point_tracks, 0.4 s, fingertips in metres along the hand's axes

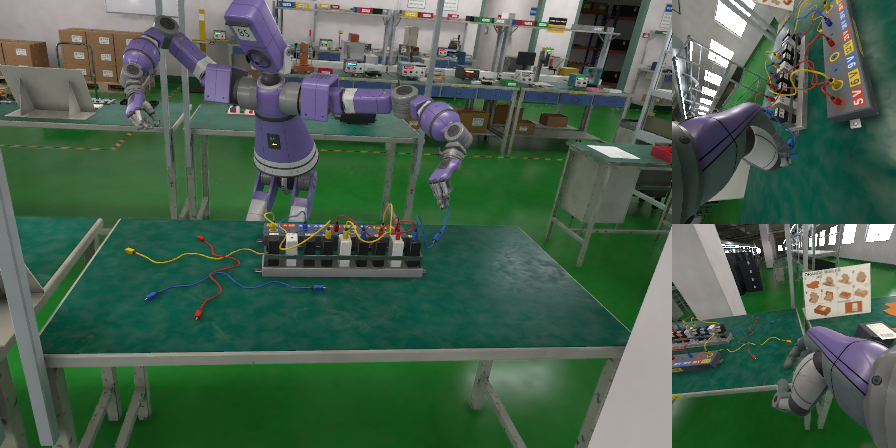R -605 -318 1661, 57 79 24, -19 41 -89, 9, tips 17 30 107, 18 64 108, 6 44 74, -10 40 66. L 329 -59 1515, 18 98 13, 74 -22 63, 0, tips 12 -40 124, 16 -52 126, 6 -45 63, -10 -43 56. Base. Camera 692, 7 -91 -40
0: (130.4, 97.5, 1.632)
1: (156.6, 126.9, 1.674)
2: (152.1, 129.0, 1.648)
3 thumb: (0.017, 0.030, 0.107)
4 index: (0.018, 0.064, 0.108)
5 middle: (0.006, 0.044, 0.074)
6 ring: (-0.010, 0.040, 0.066)
10: (436.7, 164.9, 1.500)
11: (444.6, 203.2, 1.522)
12: (440.7, 204.4, 1.509)
13 thumb: (0.012, -0.040, 0.124)
14 index: (0.016, -0.052, 0.126)
15 middle: (0.006, -0.045, 0.063)
16 ring: (-0.010, -0.043, 0.056)
base: (0.000, 0.000, 0.000)

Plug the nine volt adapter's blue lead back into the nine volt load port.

0: (130.4, 97.6, 1.632)
1: (156.6, 126.9, 1.674)
2: (152.1, 129.0, 1.648)
3 thumb: (0.018, 0.030, 0.107)
5 middle: (0.006, 0.043, 0.073)
10: (433.6, 181.6, 1.529)
11: (441.5, 218.9, 1.551)
12: (437.6, 220.3, 1.539)
13 thumb: (0.017, -0.059, 0.117)
14 index: (0.020, -0.032, 0.117)
15 middle: (0.006, -0.044, 0.063)
16 ring: (-0.010, -0.042, 0.056)
